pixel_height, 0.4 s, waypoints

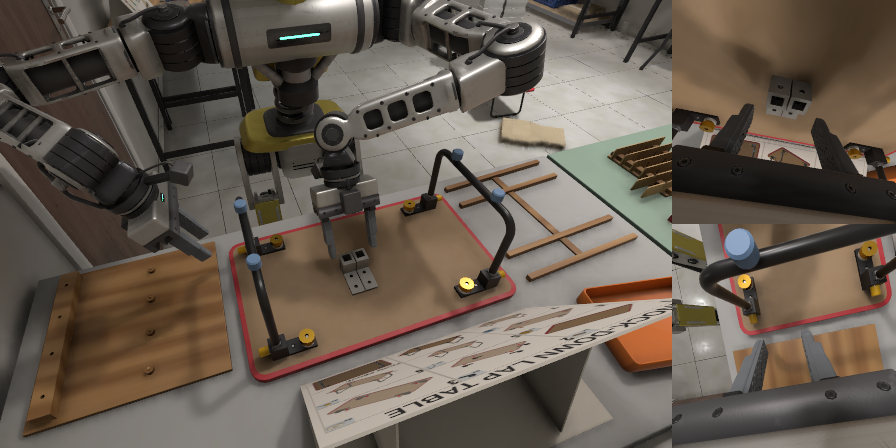R -231 452 396, 40 90 14, 33 0 -95, 40. L 21 517 442, 14 90 -41, 95 0 33, 68. Base. Camera 591, -1 72 69, 100 2 0

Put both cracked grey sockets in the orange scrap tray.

R200241140 L352256040500498500500
